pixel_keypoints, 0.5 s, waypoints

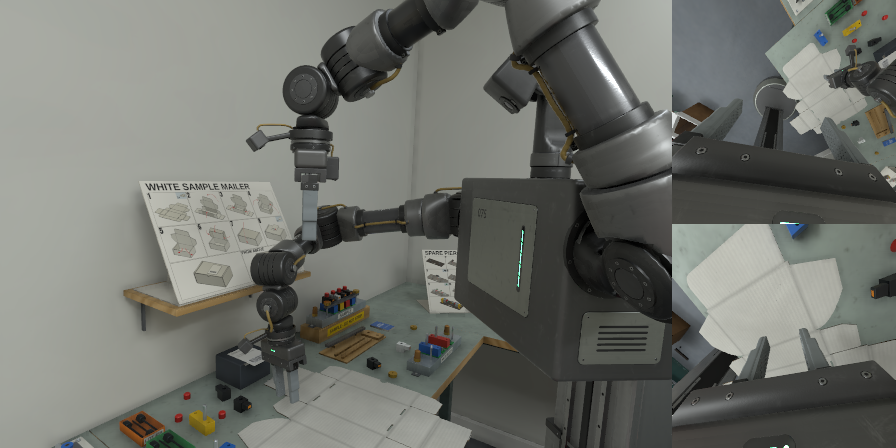R -111 384 891, 10 99 4, -68 4 73, 42. L -44 5 635, -3 99 12, -8 -12 99, 110. Camera 605, 3 -99 -12

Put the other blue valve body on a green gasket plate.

R392702407405790426383777411 L474391500472496500473512500
